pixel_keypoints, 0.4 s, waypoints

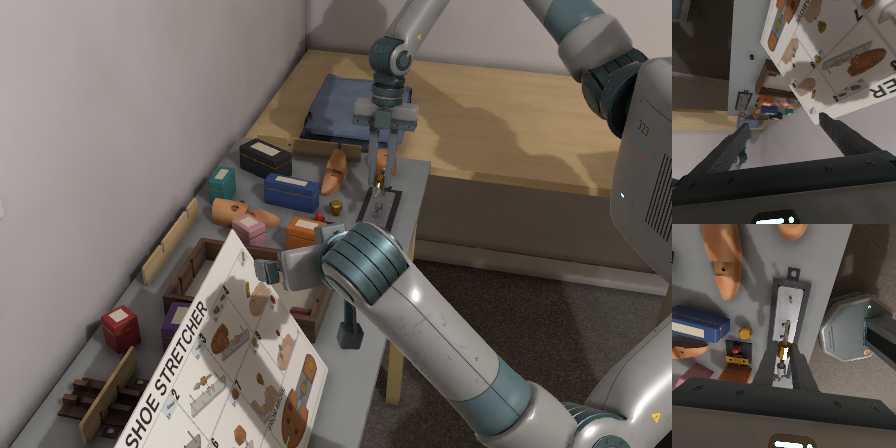R 93 -94 1612, -7 93 37, 97 14 -18, 22. L -37 49 1046, -26 3 97, -95 17 -26, 128. Base. Camera 905, 2 -83 -55

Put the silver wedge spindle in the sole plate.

R546378515537457513546458516 L494554501421566501523536501 B500500500
